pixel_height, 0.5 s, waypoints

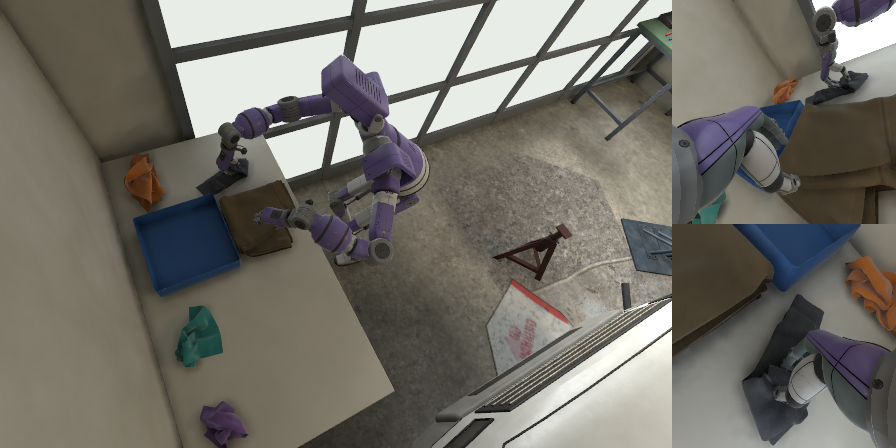R -245 1441 1013, 36 89 29, -70 46 -55, 17, tips 16 31 124, 21 63 125, 4 63 126, -12 62 122. L -66 1305 679, -16 99 5, 93 17 -31, 51, tips 15 -14 124, 21 -80 126, 4 -80 126, -12 -81 122. Base. Camera 1469, 13 87 47, 99 -15 0

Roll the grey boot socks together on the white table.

R232167046483502521519t499489500i500510500m500510500r500512500 L268222164500500500501t500500500i500501500m500501500r500501500 B500500500
